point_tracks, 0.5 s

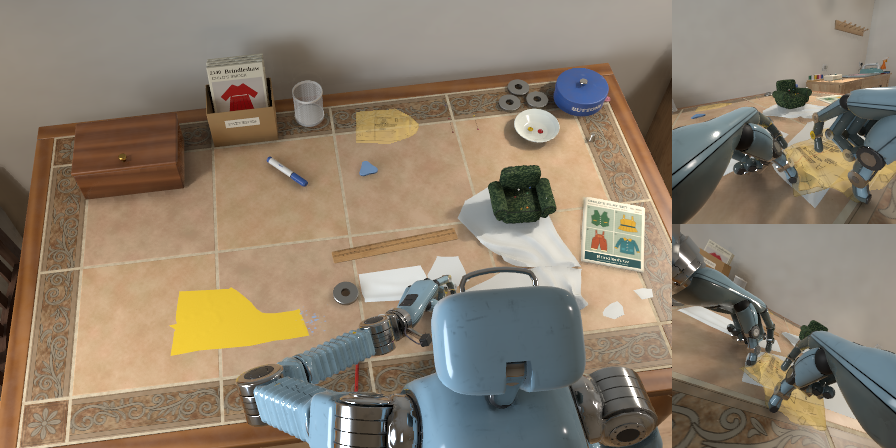R 315 235 1713, -12 39 91, 7 -91 40, 30, tips 16 51 128, 16 126 127, 7 69 82, -9 63 71, -21 61 63. L 261 191 1751, 61 52 59, -31 85 -43, 20, tips 16 -58 127, 16 -121 127, 7 -69 82, -9 -63 72, -20 -61 63. Camera 1575, -4 -57 -82
0: (491.7, 312.5, 1.604)
1: (475.1, 338.4, 1.703)
2: (475.1, 317.0, 1.723)
3: (0.016, 0.051, 0.128)
4: (0.016, 0.126, 0.127)
5: (0.007, 0.069, 0.082)
6: (-0.009, 0.063, 0.071)
7: (-0.021, 0.061, 0.063)
10: (420.0, 281.2, 1.680)
11: (446.4, 314.1, 1.742)
12: (450.7, 298.4, 1.760)
13: (0.016, -0.058, 0.127)
14: (0.016, -0.121, 0.127)
15: (0.007, -0.069, 0.082)
16: (-0.009, -0.063, 0.072)
17: (-0.020, -0.061, 0.063)

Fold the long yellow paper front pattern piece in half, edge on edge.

0: (491.7, 306.4, 1.619)
1: (474.7, 338.1, 1.709)
2: (474.8, 319.2, 1.733)
3: (0.016, 0.051, 0.127)
6: (-0.009, 0.064, 0.071)
7: (-0.020, 0.061, 0.063)
10: (419.8, 281.5, 1.681)
11: (446.1, 314.8, 1.743)
12: (450.7, 298.1, 1.762)
13: (0.013, -0.055, 0.127)
15: (0.007, -0.068, 0.081)
17: (-0.020, -0.061, 0.062)
